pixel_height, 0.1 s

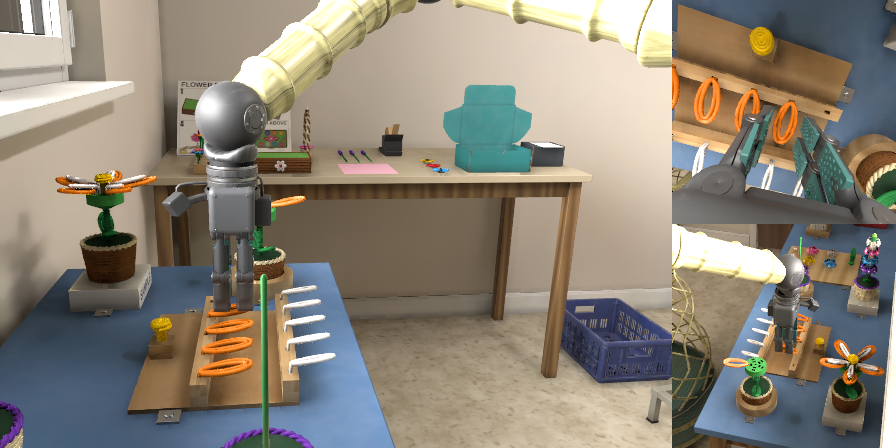R -130 309 757, -1 100 -1, -13 1 99, 38. Camera 377, 1 27 96, 100 -2 0

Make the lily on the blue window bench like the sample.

R233297057500499499500
